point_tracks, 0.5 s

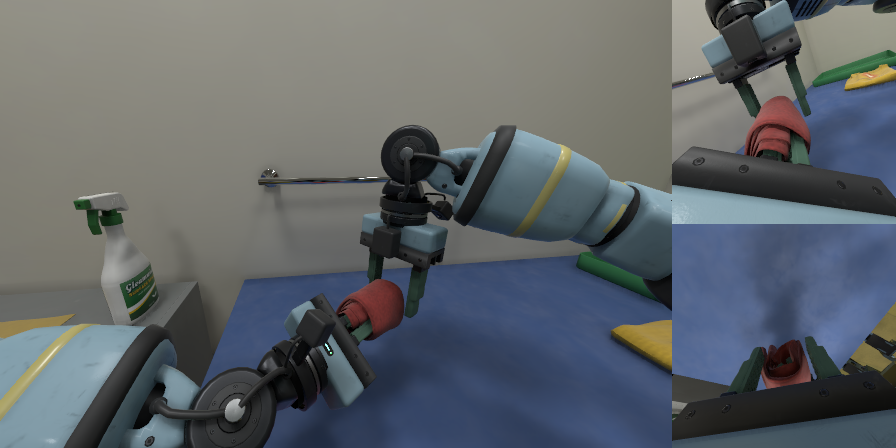R 86 112 369, -7 97 25, 67 23 -71, 58. L 60 124 348, 73 -25 63, 57 74 -36, 7. Base. Head -8 18. Camera 375, 0 -95 -31
0: (401.7, 220.0, 0.339)
1: (371.1, 285.3, 0.396)
2: (413.7, 308.0, 0.341)
10: (309.9, 359.1, 0.272)
11: (382.2, 316.6, 0.343)
12: (370.5, 300.6, 0.353)
base: (0.000, 0.000, 0.000)
head: (-0.140, 0.315)

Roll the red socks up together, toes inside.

0: (398.1, 226.9, 0.327)
1: (371.5, 290.5, 0.392)
2: (414.6, 314.5, 0.337)
10: (310.0, 359.1, 0.272)
11: (382.6, 317.1, 0.342)
12: (370.3, 300.1, 0.353)
